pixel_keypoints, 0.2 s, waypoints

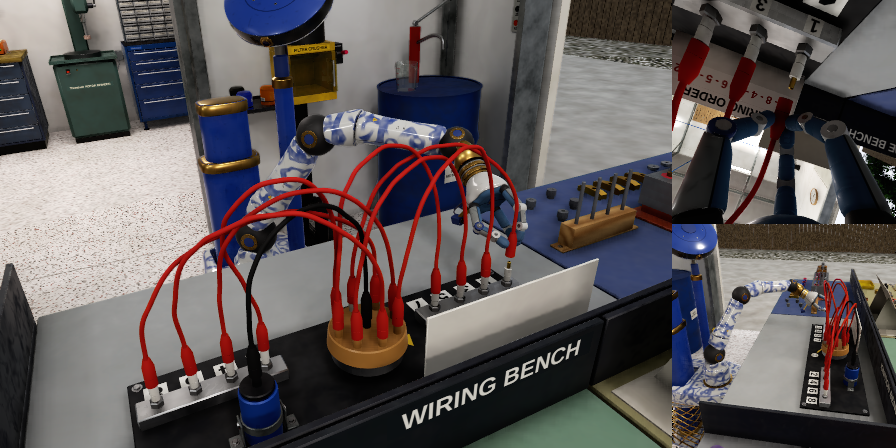R 332 28 944, 30 79 -53, 95 -25 16, 9, tips 0 -19 145, 8 5 144, -5 7 143. Base. Camera 592, -4 -89 -45

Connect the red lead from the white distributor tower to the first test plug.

R646455502669531505680526503t499527483i498485494m509480488 B500500500
